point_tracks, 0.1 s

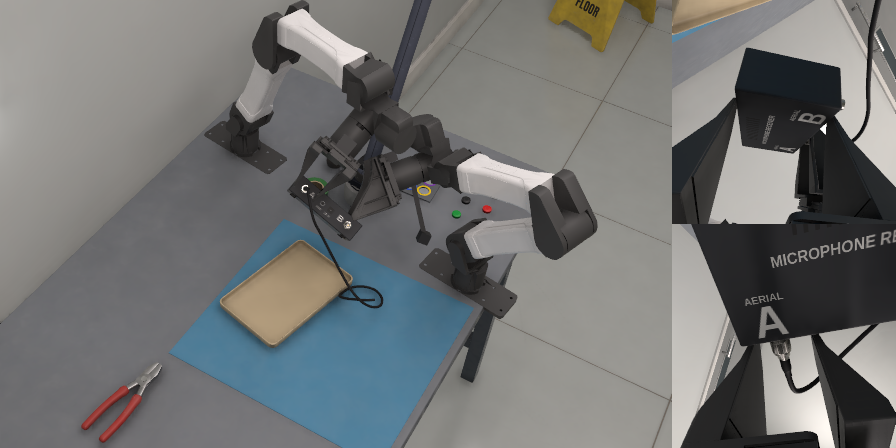R -53 -64 1655, -63 77 -4, 77 63 9, 42. L 37 -15 1717, -94 34 -9, 10 1 -99, 74. Camera 1395, 6 -68 -74
0: (347.4, 137.7, 1.660)
1: (293.2, 177.2, 1.652)
2: (319.1, 198.7, 1.658)
10: (412.9, 193.8, 1.728)
11: (357.5, 215.0, 1.670)
12: (351.5, 214.8, 1.764)

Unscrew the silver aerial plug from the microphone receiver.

0: (347.4, 137.7, 1.659)
1: (298.3, 181.5, 1.653)
2: (313.9, 194.4, 1.656)
10: (412.8, 193.6, 1.728)
11: (357.3, 214.9, 1.672)
12: (351.7, 214.7, 1.761)
